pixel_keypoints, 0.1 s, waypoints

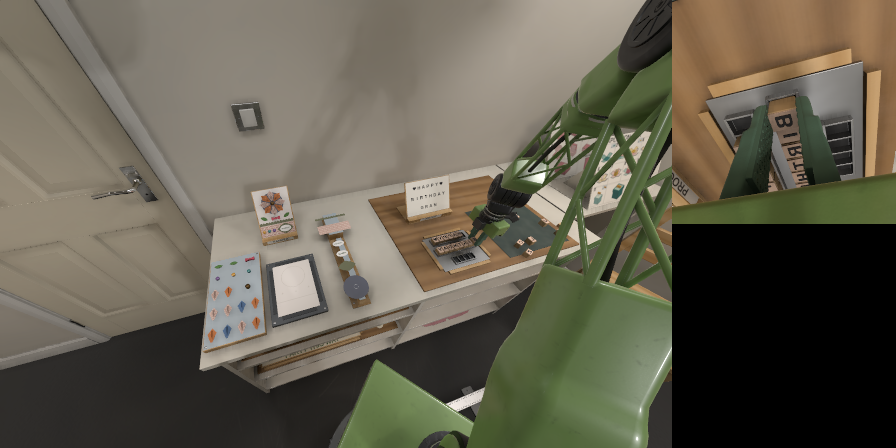R 516 67 842, 0 69 73, 29 70 -66, 23. Base. Camera 687, 0 -69 -73

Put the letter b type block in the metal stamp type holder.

R650494508632524498636530516 B500500500
